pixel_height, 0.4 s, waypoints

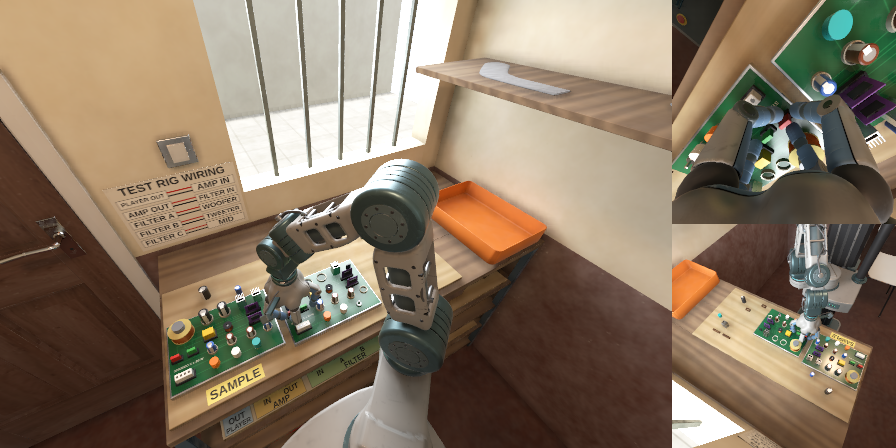R -121 663 403, -2 100 4, -46 -5 89, 13, tips 0 -15 157, 24 0 157, 0 17 157, -62 0 157. Base. Camera 713, 0 65 76, 100 0 0

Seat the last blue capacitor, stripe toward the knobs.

R290310053499499499507t500495500i501500500m500503500r500500500 B500500501
